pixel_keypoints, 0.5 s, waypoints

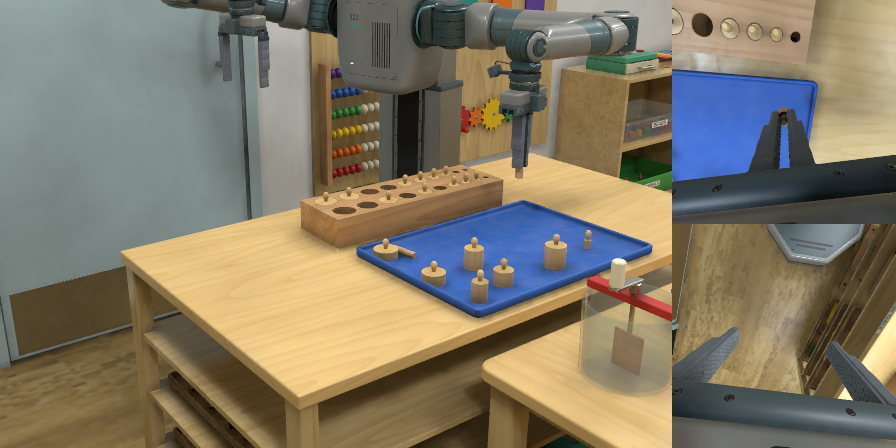R -236 -377 2179, 1 93 36, 76 22 -62, 128. L 413 -139 1876, 2 94 34, 67 -27 70, 10. Base. Camera 1432, -1 -94 -35

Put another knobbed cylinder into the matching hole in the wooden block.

R407214500390279500429289500 L621307567622379564618381568 B500500500
